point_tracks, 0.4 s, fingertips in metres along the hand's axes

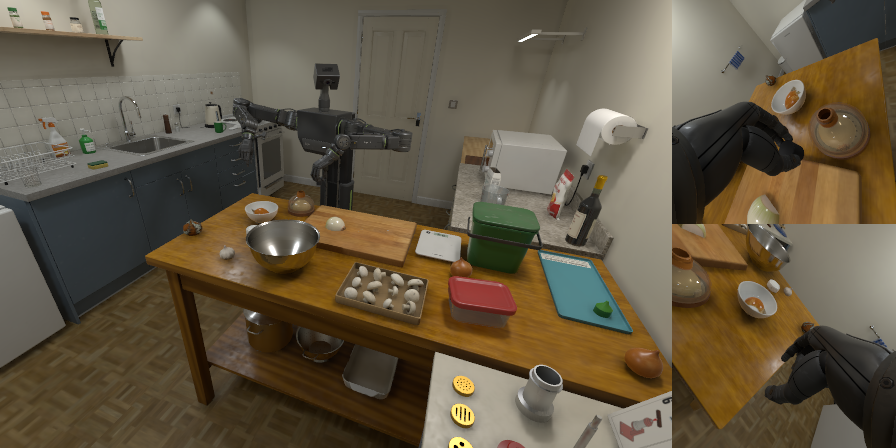R -448 -315 1676, -3 89 45, -5 45 -89, 26, tips 13 13 105, 12 65 105, 5 36 62, -9 34 55, -18 32 50. L -80 -211 1516, -8 88 46, 93 -10 36, 19, tips 13 -21 105, 18 -52 105, 4 -54 105, -11 -47 102, -23 -49 92. Base. Camera 693, 3 -89 -46
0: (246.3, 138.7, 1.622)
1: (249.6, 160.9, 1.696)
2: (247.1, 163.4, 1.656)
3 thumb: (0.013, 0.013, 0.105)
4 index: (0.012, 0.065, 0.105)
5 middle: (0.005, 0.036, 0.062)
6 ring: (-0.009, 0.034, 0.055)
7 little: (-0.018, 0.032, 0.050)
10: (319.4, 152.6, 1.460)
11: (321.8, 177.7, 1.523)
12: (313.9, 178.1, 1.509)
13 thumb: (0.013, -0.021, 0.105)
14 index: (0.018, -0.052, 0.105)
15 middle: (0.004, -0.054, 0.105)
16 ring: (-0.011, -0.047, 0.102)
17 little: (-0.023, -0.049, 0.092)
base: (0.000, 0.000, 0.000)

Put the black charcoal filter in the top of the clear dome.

0: (246.1, 138.7, 1.622)
1: (249.5, 160.9, 1.696)
2: (247.0, 163.4, 1.656)
3 thumb: (0.013, 0.012, 0.104)
5 middle: (0.006, 0.036, 0.063)
7 little: (-0.018, 0.033, 0.050)
10: (301.4, 157.6, 1.512)
11: (303.0, 181.8, 1.571)
12: (298.0, 181.6, 1.568)
13 thumb: (0.015, -0.033, 0.102)
14 index: (0.017, -0.042, 0.102)
15 middle: (0.003, -0.052, 0.104)
